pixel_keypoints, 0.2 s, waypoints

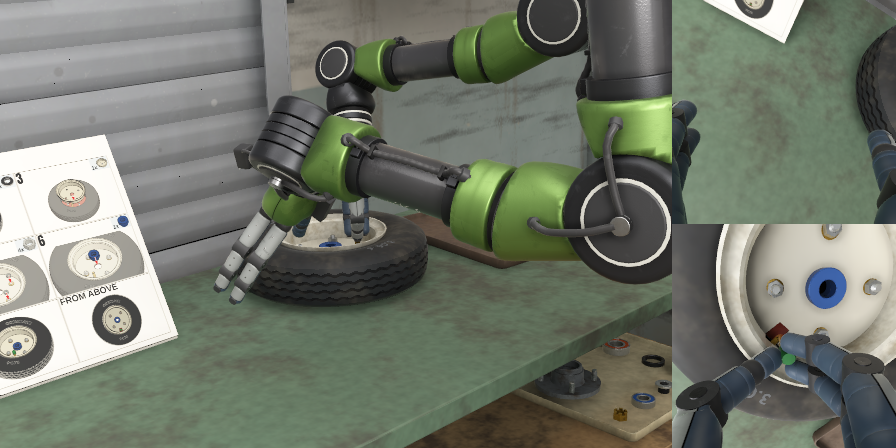R 32 6 1397, 5 90 43, -3 -43 90, 0, tips 0 -10 145, 12 6 146, -12 7 146. L -83 38 1113, -35 67 66, 51 -45 73, 126, tips 0 76 145, 12 -74 147, -12 -74 146. Base. Camera 505, -4 -96 -29

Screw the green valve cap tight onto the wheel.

R508393504514509502521500499t500507498i500496498m500495498 L463443500463505500395591500t500500500i500500500m500500500 B500500500
